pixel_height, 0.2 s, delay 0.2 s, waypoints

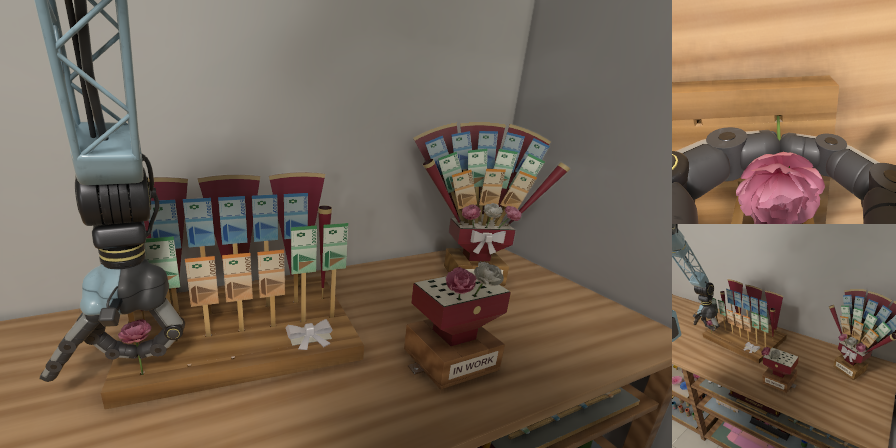R -322 415 501, -6 100 2, -98 -5 -21, 0, tips 0 -14 157, 30 112 167, 0 6 159, -30 112 167. Base. Camera 490, 1 33 94, 100 -3 0

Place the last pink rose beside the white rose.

R132334114501501500500t500509495i500488507m500484490r500488507
